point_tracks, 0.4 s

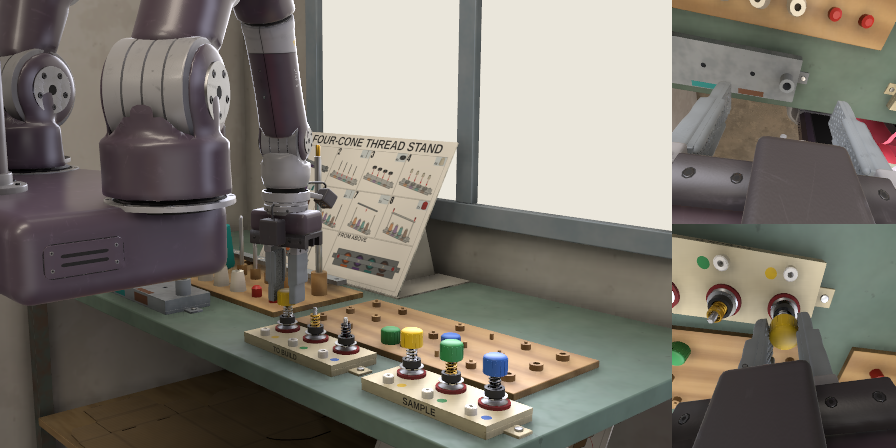R -72 101 1259, 0 99 16, -86 -9 50, 26. L -231 -52 1459, 1 99 17, 65 12 -75, 94. Base. Camera 385, -1 -99 -17
0: (285.1, 210.9, 1.239)
1: (298.7, 293.8, 1.248)
2: (272.7, 290.0, 1.270)
10: (196.5, 121.2, 1.439)
11: (216.9, 195.7, 1.416)
12: (181.6, 189.1, 1.502)
base: (0.000, 0.000, 0.000)

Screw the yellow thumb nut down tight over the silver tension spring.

0: (284.6, 210.9, 1.239)
1: (288.8, 293.3, 1.250)
2: (282.5, 290.5, 1.267)
10: (196.7, 121.1, 1.438)
11: (217.1, 195.7, 1.416)
12: (181.7, 189.1, 1.501)
